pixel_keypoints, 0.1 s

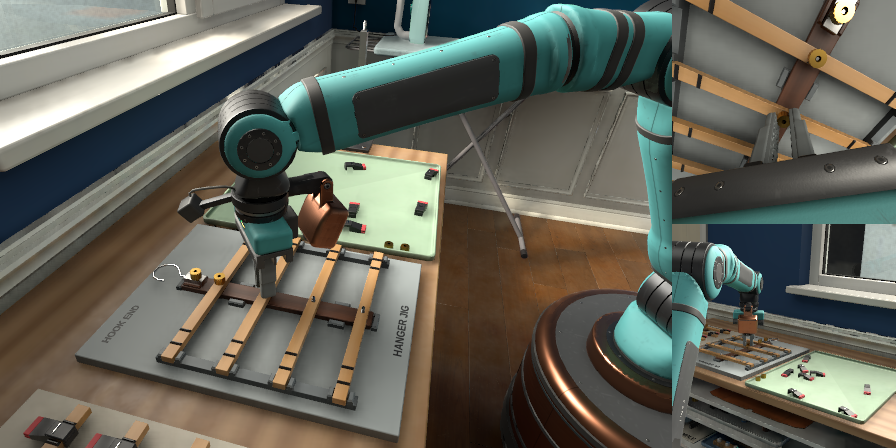R -100 85 627, -4 84 55, -42 -51 75, 14. Base. Camera 467, 4 -84 -55

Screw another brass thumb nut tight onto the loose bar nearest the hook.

R425480499433603490424571508
